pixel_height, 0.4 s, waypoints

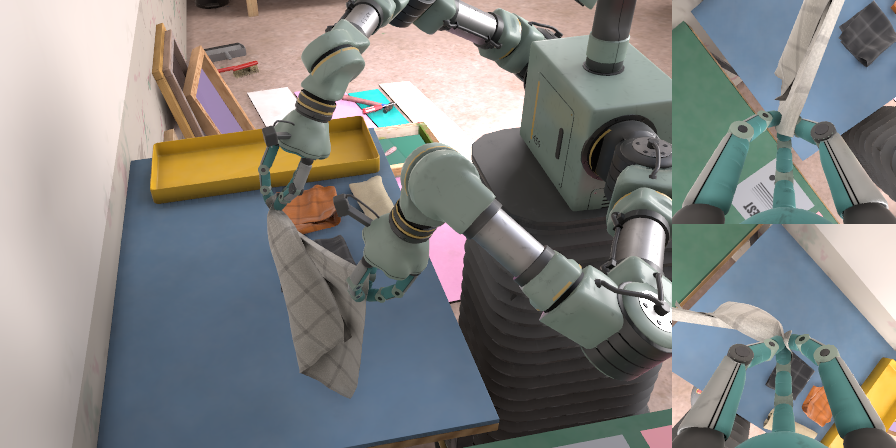R -127 645 883, -42 87 -25, -42 6 91, 0, tips 0 -7 147, 8 6 149, -5 2 148. L 7 678 701, -38 91 19, -2 -21 98, 0, tips 0 5 148, 8 -7 149, -6 -3 148. Base. Camera 961, -3 62 78, 100 5 0

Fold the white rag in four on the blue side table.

R276205306503497502516t500517490i475485482m521489484 L366287293493495501518t500481489i476516483m520512485 B500500499
